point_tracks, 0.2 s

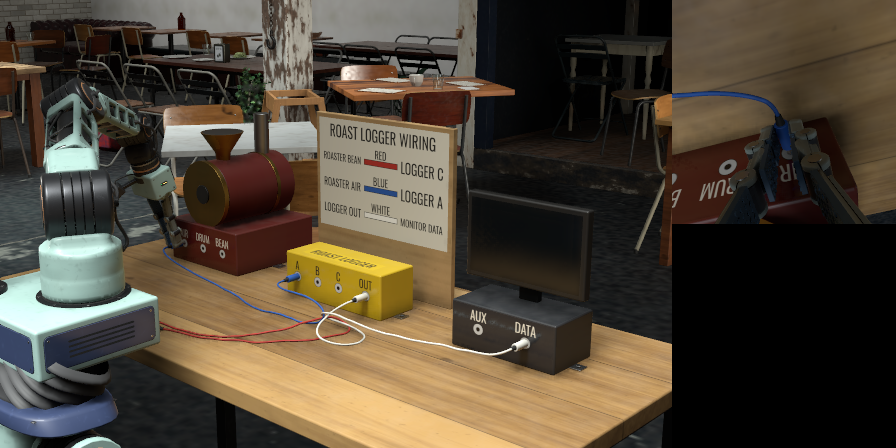R -383 31 2359, 24 85 46, -72 -17 68, 12. Base. Camera 680, -1 -97 -25
0: (155.0, 191.8, 2.303)
1: (175.7, 237.4, 2.348)
2: (167.3, 235.0, 2.370)
base: (0.000, 0.000, 0.000)

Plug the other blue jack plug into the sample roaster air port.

0: (160.4, 190.9, 2.311)
1: (180.3, 235.2, 2.362)
2: (175.1, 233.7, 2.376)
